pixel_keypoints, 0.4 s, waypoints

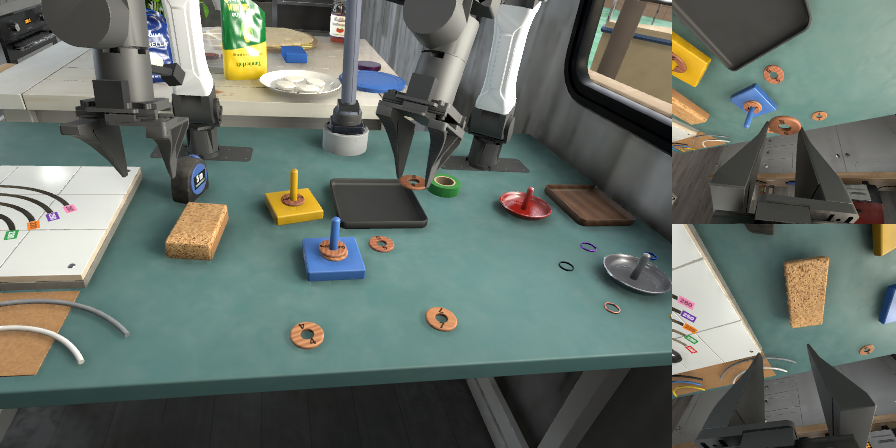R -244 -72 560, -5 94 35, 100 2 9, 58. L 109 -68 596, -29 94 17, 84 34 -41, 39. Camera 391, 7 -83 -55

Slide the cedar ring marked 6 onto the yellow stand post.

R303270500284415500341417500 L513277578490401587471382601
